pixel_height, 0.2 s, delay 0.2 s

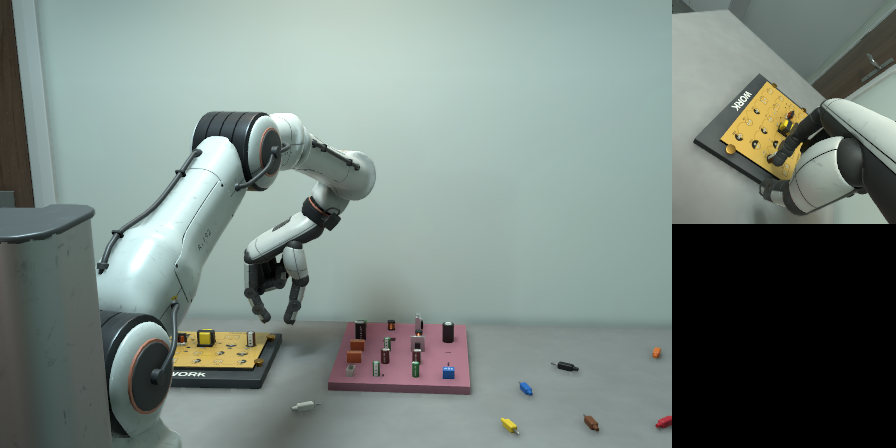R -124 495 1427, -1 100 6, -99 -2 11, 9, tips 31 41 178, 30 86 178, 8 57 91, -14 54 83, -30 53 77. Base. Camera 593, -1 23 97, 100 3 0

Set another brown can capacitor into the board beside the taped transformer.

R326312101511527498499t499500500m500500500r499500500l501500500 B500500500
